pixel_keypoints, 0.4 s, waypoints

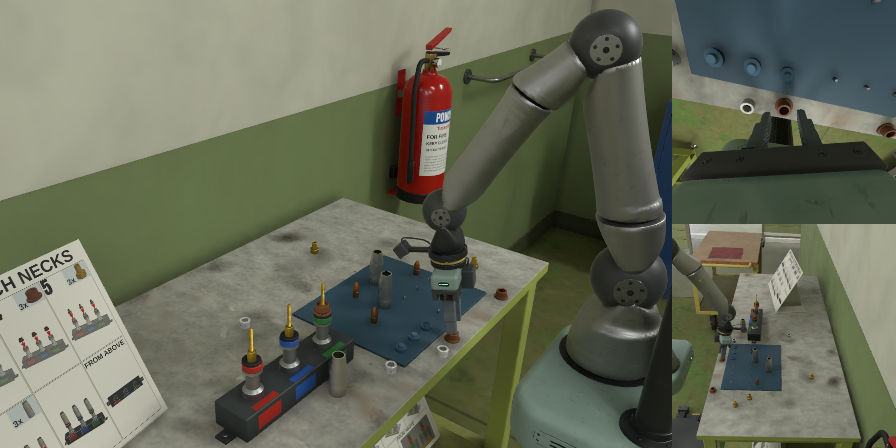R 220 181 1202, 14 92 37, 32 -39 86, 36. Base. Camera 1525, 2 -91 -42

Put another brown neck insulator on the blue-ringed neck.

R610573508612669508617645508 B500500500
